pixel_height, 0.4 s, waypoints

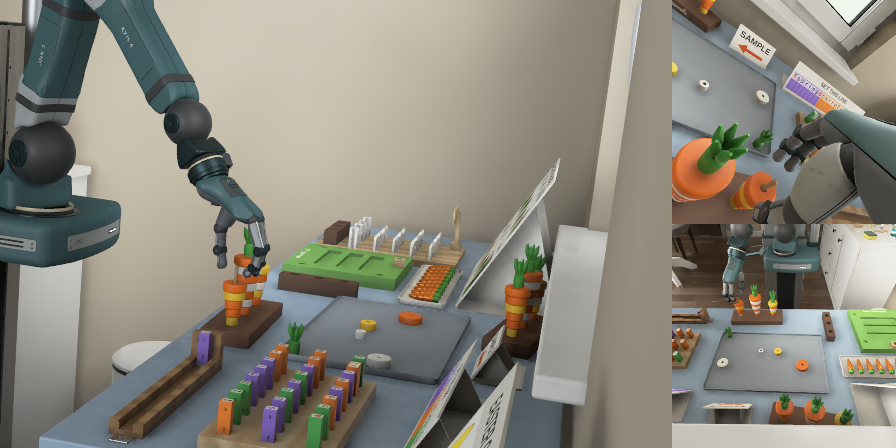R -117 393 1711, 0 100 0, 80 0 -61, 46, tips 16 16 125, 25 77 126, 6 77 125. Base. Camera 515, 2 18 98, 100 -10 0

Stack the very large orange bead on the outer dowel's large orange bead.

R257216198500494500504t499498500i499503500m500503500 B500500500
